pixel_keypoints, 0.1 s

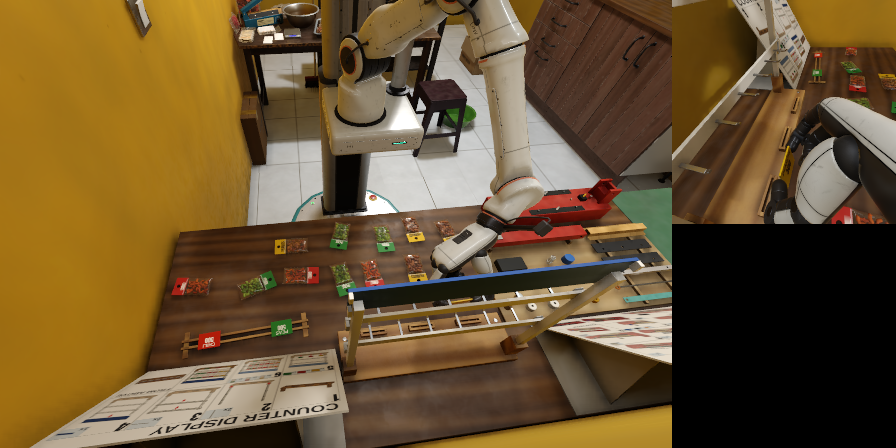R 288 193 701, 11 96 26, -99 12 0, 28, tips 23 32 155, 23 100 156, 9 63 97, -14 58 86, -31 57 78. Base. Camera 743, 1 -61 -79

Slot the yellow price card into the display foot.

R629565508643636491626640493t500502499i500498499m500500500r500500500l501500500 B500500500
